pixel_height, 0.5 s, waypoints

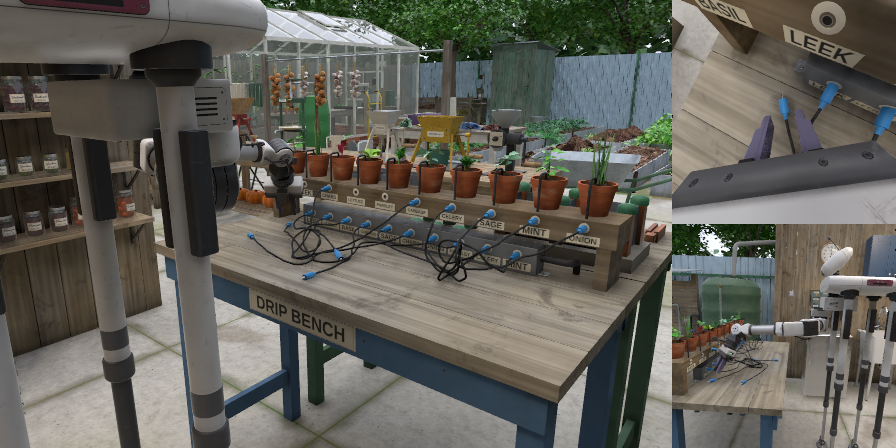R -156 376 1571, 3 86 50, 100 0 -6, 31. Base. Camera 438, 0 26 97, 100 1 0

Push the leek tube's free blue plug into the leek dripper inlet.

R288222018493502500500 B500500500
